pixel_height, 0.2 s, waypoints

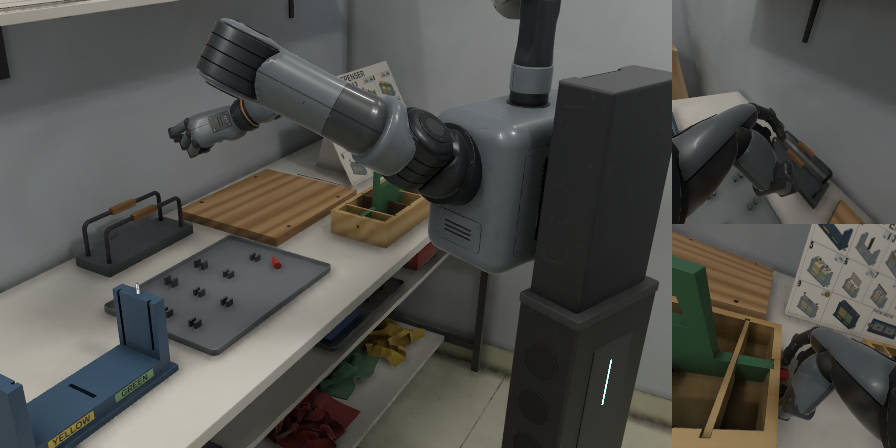R 205 681 1709, -16 97 -20, -62 6 78, 16, tips 17 22 107, 26 67 109, 6 44 74, -13 40 66. L -280 435 1365, -41 65 65, 84 -1 54, 18, tips 17 -22 108, 26 -70 109, 6 -44 75, -13 -40 67. Base. Camera 708, 0 41 91, 100 -1 0

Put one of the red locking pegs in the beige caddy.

R413193027500500500501t502500500i500500500m500500500r500500500 L194141273500500500501t500500499i500500500m500500500r500500500 B500500500
